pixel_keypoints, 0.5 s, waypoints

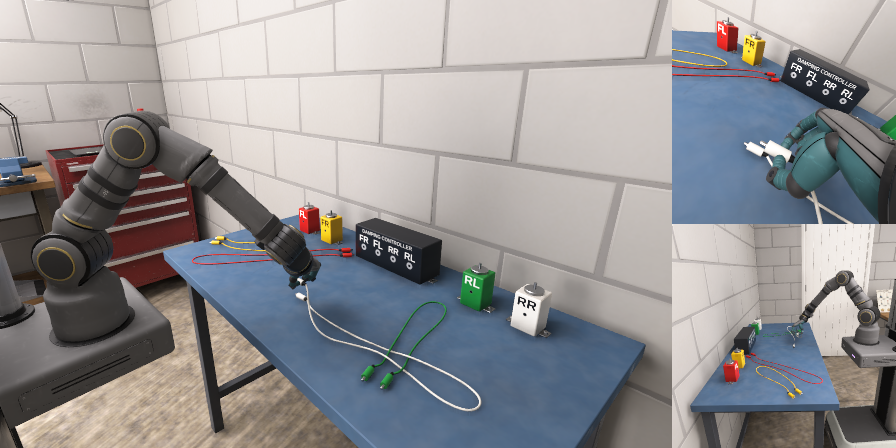R -84 146 934, -28 75 59, 70 -26 67, 3, tips 15 28 90, 15 49 91, 6 38 53. Base. Camera 526, -2 -94 -34

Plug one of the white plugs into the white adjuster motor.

R476536500461591503467587498t501506497i501494497m500500501 B545383483
